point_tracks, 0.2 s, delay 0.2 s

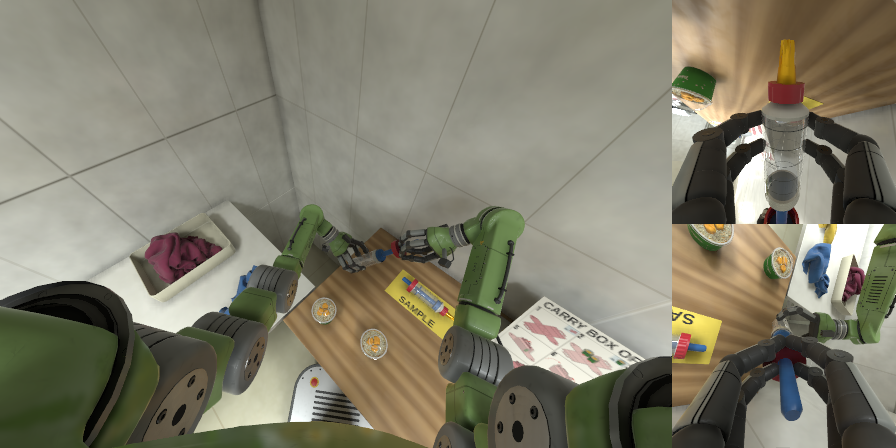R 214 85 693, -67 34 66, -69 -62 -38, 0, tips 19 -4 146, 18 9 146, -18 17 146, -18 -12 146. L 95 144 839, 70 66 28, 35 -65 67, 40, tips 18 29 146, 18 -27 146, -18 -28 146, -18 28 146. Base. Camera 882, 0 -60 -80
0: (442.4, 239.3, 0.614)
1: (405.9, 252.4, 0.697)
2: (402.2, 248.7, 0.689)
3: (0.019, -0.004, 0.146)
4: (0.018, 0.009, 0.146)
5: (-0.018, 0.017, 0.146)
6: (-0.018, -0.012, 0.146)
10: (338.1, 241.2, 0.805)
11: (362.5, 255.5, 0.859)
12: (358.1, 267.9, 0.819)
13: (0.018, 0.029, 0.146)
14: (0.018, -0.027, 0.146)
15: (-0.018, -0.028, 0.146)
16: (-0.018, 0.028, 0.146)
base: (0.000, 0.000, 0.000)

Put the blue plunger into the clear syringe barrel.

0: (436.6, 241.5, 0.626)
1: (401.4, 254.1, 0.709)
2: (397.8, 250.5, 0.702)
3: (0.019, -0.001, 0.145)
4: (0.018, 0.005, 0.144)
5: (-0.018, 0.012, 0.145)
6: (-0.018, -0.008, 0.145)
10: (338.3, 240.9, 0.805)
11: (362.2, 256.7, 0.853)
12: (358.9, 266.0, 0.823)
13: (0.018, 0.008, 0.139)
14: (0.017, 0.002, 0.135)
15: (-0.017, -0.001, 0.136)
16: (-0.017, -0.001, 0.135)
